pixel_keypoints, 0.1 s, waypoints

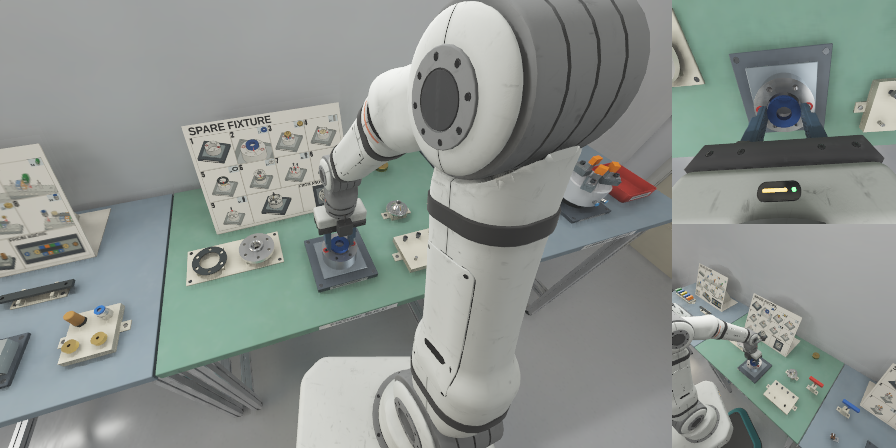R 9 46 699, 0 66 75, 96 -22 19, 47. Camera 1489, 0 -65 -76

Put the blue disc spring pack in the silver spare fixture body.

R503479508492531508513524505
